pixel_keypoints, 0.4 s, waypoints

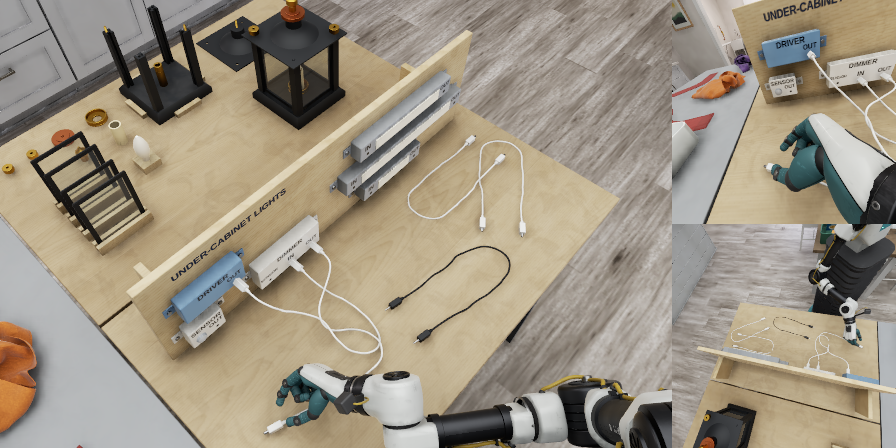R -87 329 985, -64 68 35, -49 -72 49, 13, tips 15 27 124, 15 67 126, 6 44 74, -10 41 66, -21 39 60. Base. Camera 1058, 0 -57 -82

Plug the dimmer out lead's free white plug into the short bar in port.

R478739525447805535439785532t499500500i500500500m500500499r500500500l500500500 B500500500
